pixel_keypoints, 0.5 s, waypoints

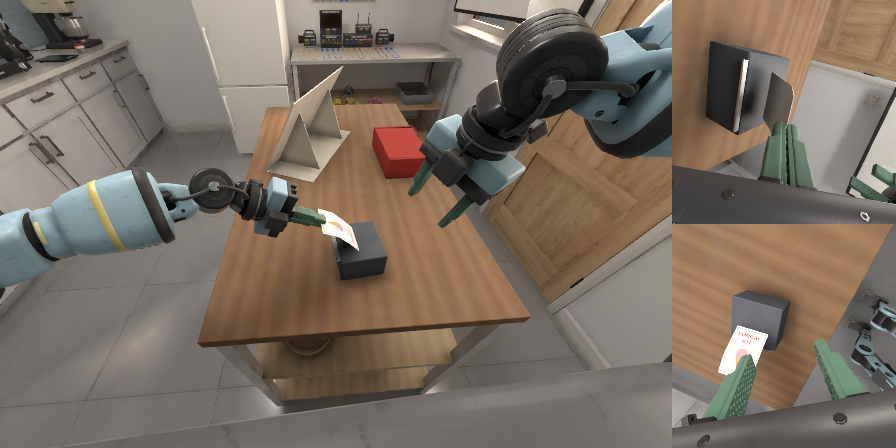R 153 -33 397, -17 53 83, 57 74 -36, 60. L -36 -8 524, 85 23 47, 49 -67 -56, 0. Base. Head -7 46. Camera 534, 0 -69 -72

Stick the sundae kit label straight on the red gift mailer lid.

R642379501 L417463449475480477471491474 B500500500
